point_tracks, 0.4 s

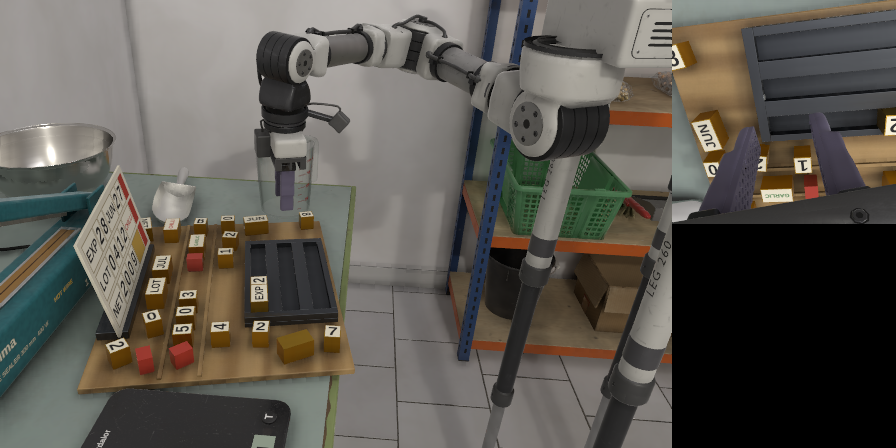R -85 -46 897, -6 85 53, 25 53 -81, 38. Base. Camera 521, 3 -88 -47
0: (283.7, 125.6, 0.834)
1: (280.2, 186.2, 0.921)
2: (286.3, 203.4, 0.874)
base: (0.000, 0.000, 0.000)

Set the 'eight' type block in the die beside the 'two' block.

0: (298.1, 127.6, 0.899)
1: (305.3, 183.8, 0.988)
2: (286.0, 197.1, 0.946)
